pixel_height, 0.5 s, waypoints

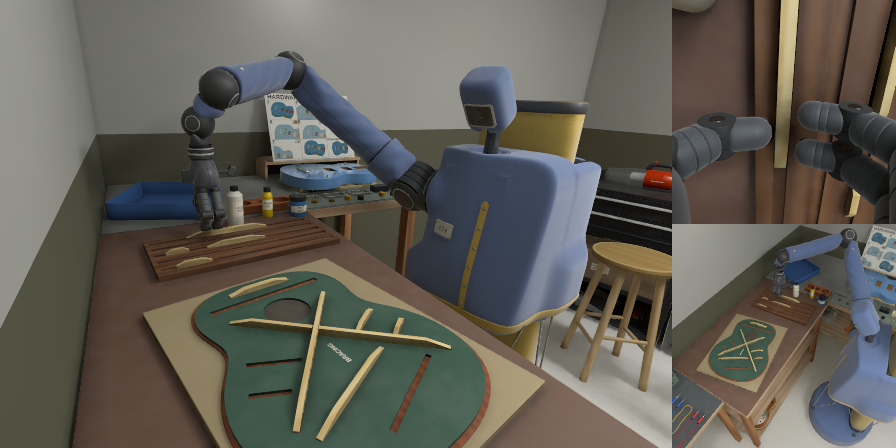R -324 338 921, 1 100 -1, 54 -1 -84, 17, tips 0 -21 158, 15 19 160, -15 19 160. Base. Camera 377, 1 33 94, 100 -3 0

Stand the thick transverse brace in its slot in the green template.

R207232021500500500499t500501500i500500500m500500500 B500500500
